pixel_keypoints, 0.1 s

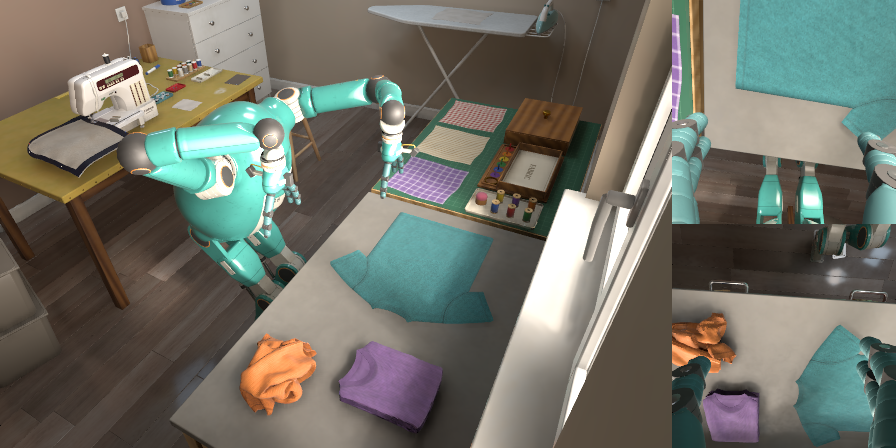R -143 -25 1268, 5 78 62, 39 -59 70, 126, tips 0 -75 146, 12 74 147, -12 74 147. L 173 -136 1541, 5 78 63, -39 59 -71, 126, tips 0 75 145, 12 -74 147, -12 -74 147. Base. Camera 1066, -5 -78 -62

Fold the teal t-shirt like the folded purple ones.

R439427500431510500457461500 L554385500546453500560417500 B515526463
